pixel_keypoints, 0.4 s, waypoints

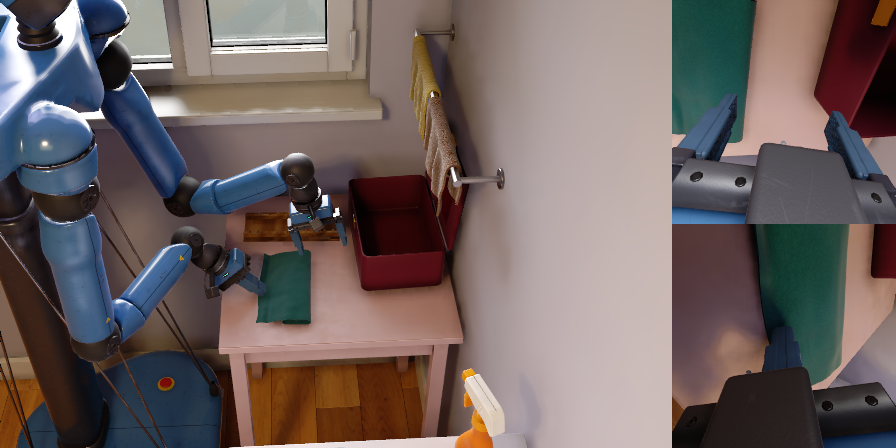R -182 156 2030, 69 51 51, 72 -55 -43, 0. L -32 45 1987, 23 73 65, 97 -21 -11, 94. Base. Camera 1468, 0 -75 -66

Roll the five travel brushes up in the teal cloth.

R386565502419606503426600503 L471473501507522501460537501 B500500500
